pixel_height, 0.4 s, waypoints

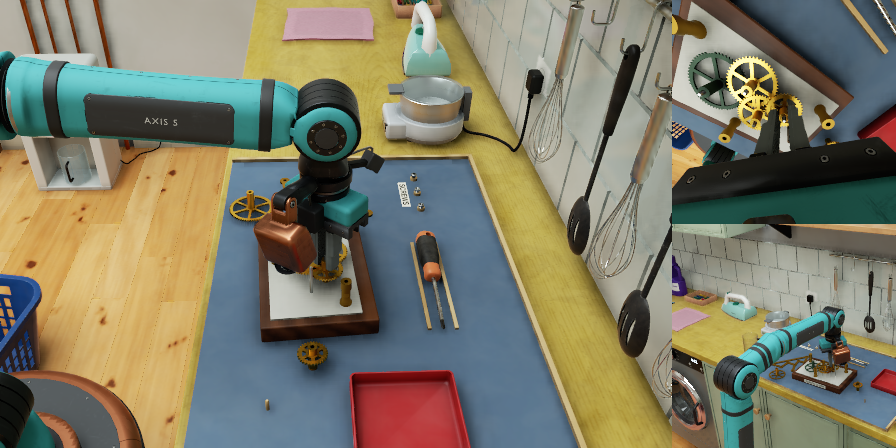R -11 605 713, 0 100 0, 80 0 -60, 12. Camera 694, 0 61 80, 100 -1 0

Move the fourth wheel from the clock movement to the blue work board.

R325248105500500500496
